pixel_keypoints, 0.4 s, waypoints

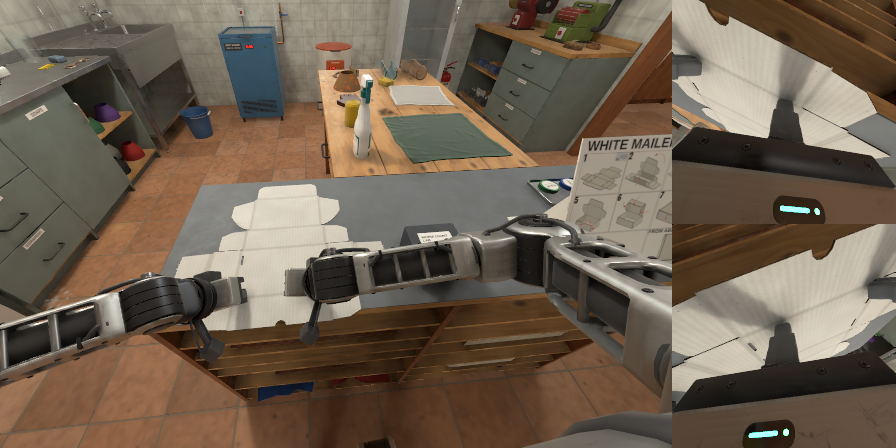R -67 135 543, -31 28 91, -95 -8 -30, 0. L -204 151 527, 18 22 96, -95 30 11, 0. Base. Head -10 46. Camera 503, 0 -70 -72

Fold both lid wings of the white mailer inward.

R486547499479559505463558497 L360571498392575501406569499 B500500500
